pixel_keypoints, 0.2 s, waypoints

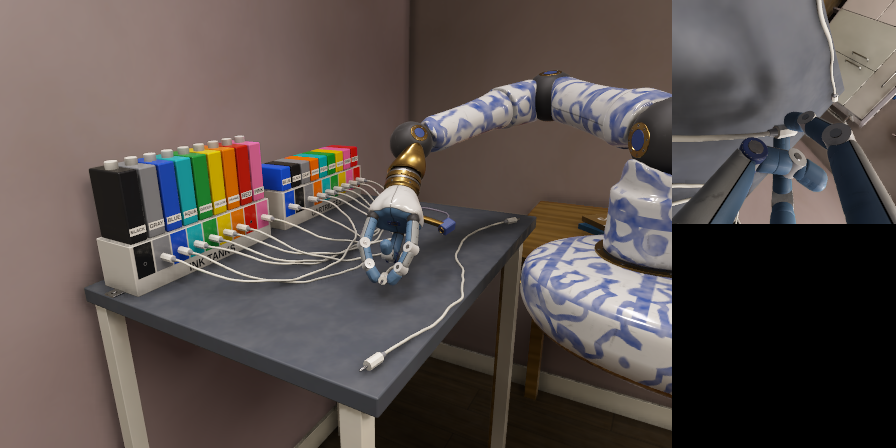R 75 78 761, -23 88 -42, -27 -47 -84, 20, tips 0 28 102, 12 2 147, -12 4 148. Base. Camera 352, -4 -95 -31

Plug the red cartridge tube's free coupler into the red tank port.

R560450498542552499536542516t500500500i489501496m510499496 B500500500
